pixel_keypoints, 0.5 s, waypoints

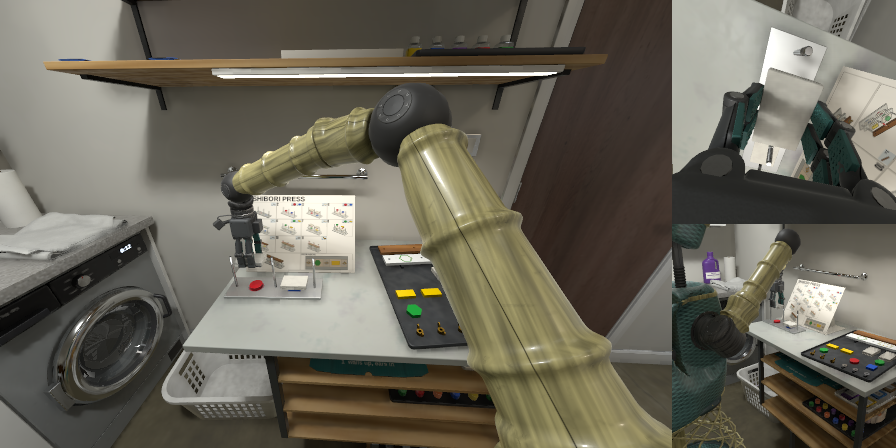R -276 106 725, -1 90 43, 1 -43 90, 55. Base. Camera 539, 0 -91 -42

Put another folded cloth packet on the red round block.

R412526543415582548421564533 B500500500
